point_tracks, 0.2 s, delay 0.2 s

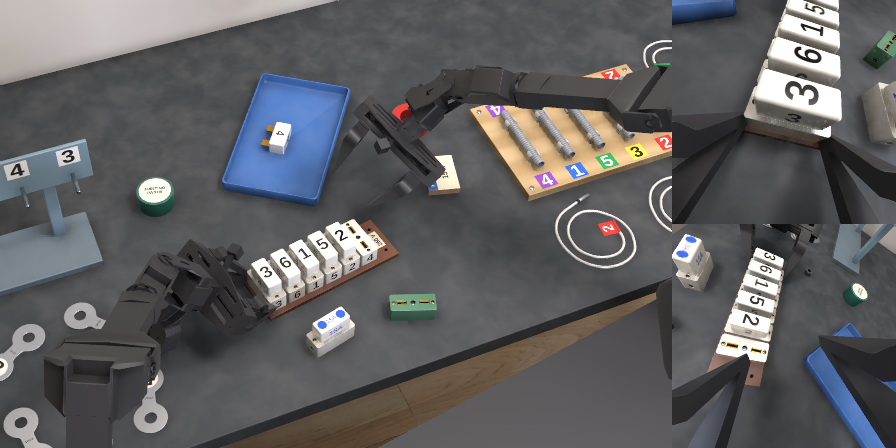R 30 -58 1599, -65 64 41, -71 -70 -4, 66. L -112 99 1578, 55 16 82, 55 66 -51, 65. Camera 1309, 3 -63 -78
0: (413.0, 126.1, 1.550)
1: (377.3, 203.8, 1.601)
2: (334.4, 161.6, 1.597)
10: (200.0, 282.6, 1.480)
11: (271.4, 314.0, 1.557)
12: (240.1, 272.4, 1.600)

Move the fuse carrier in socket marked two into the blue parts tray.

0: (409.9, 151.0, 1.548)
1: (376.5, 235.0, 1.573)
2: (341.4, 193.5, 1.612)
10: (199.8, 282.8, 1.480)
11: (270.1, 312.6, 1.558)
12: (241.1, 274.0, 1.598)
